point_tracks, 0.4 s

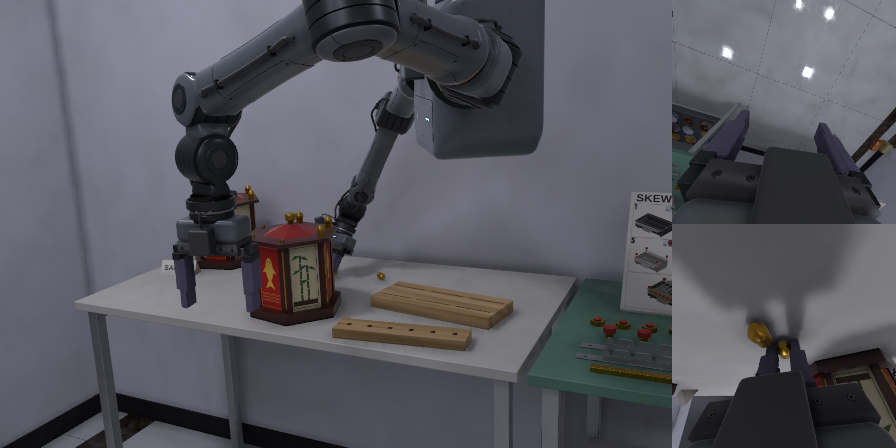R -28 145 2079, -37 92 -14, 63 14 -76, 19. L -168 110 1032, 5 97 23, -95 -2 32, 94. Base. Camera 628, -5 -97 -23
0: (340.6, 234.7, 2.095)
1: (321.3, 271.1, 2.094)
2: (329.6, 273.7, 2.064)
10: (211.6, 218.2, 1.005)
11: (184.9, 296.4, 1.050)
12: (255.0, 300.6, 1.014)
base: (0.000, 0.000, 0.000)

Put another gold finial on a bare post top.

0: (340.5, 231.9, 2.093)
1: (323.2, 268.9, 2.085)
2: (327.5, 270.3, 2.069)
10: (211.6, 218.2, 1.005)
11: (184.9, 296.3, 1.050)
12: (255.0, 300.6, 1.014)
